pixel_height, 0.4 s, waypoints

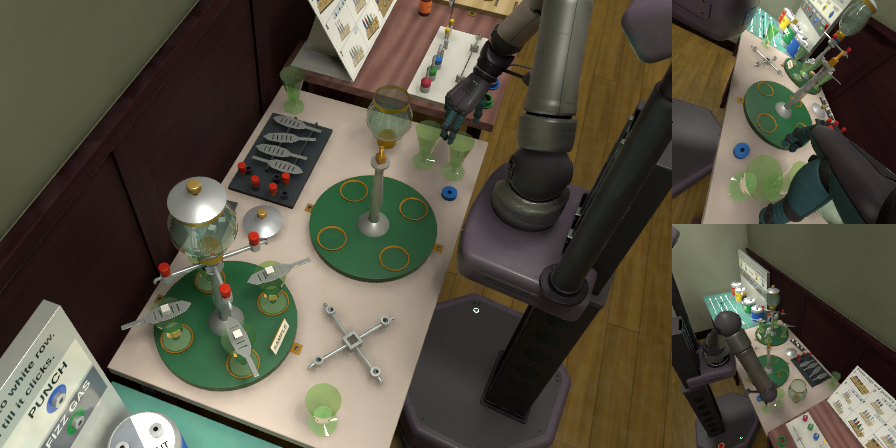R 337 1172 1148, 0 100 0, -76 0 -65, 86, tips 15 -4 124, 23 97 125, 7 97 125, -10 40 66, -21 39 59. Base. Camera 1335, 2 81 59, 100 -2 0

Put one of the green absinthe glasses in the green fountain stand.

R461132151500496500499t500500500i500500501m500500500r500499500l500500500 B500500500
